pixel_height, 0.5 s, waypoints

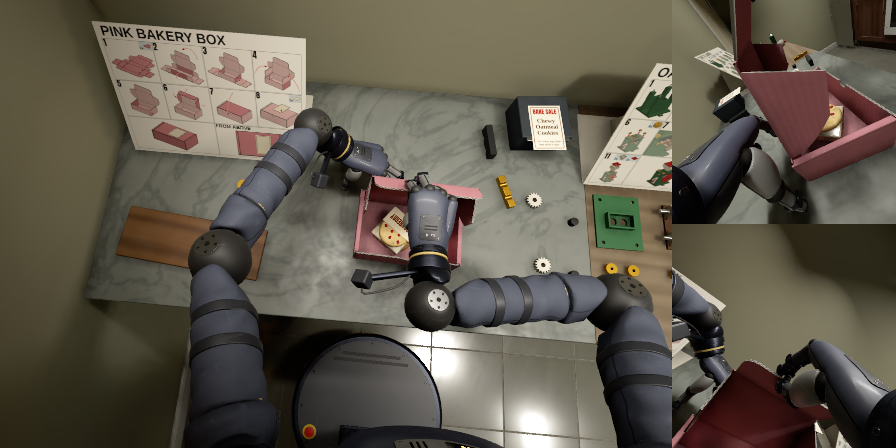R 147 692 249, 5 75 65, 8 -66 75, 0, tips 16 42 123, 24 53 126, 7 53 124, -10 42 56, -22 42 51. L 92 884 325, 13 98 -18, -99 14 6, 96, tips 15 12 122, 23 -106 124, 6 -106 125, -10 -40 66, -22 -39 59. Base. Camera 947, 1 97 26, 100 -1 0

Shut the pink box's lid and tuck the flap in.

R407201211518500497501t500499500i500502500m500501500r500500500l500500501 L370186062499500500500t500500500i501500500m500500500r500500500l500500500 B500500500
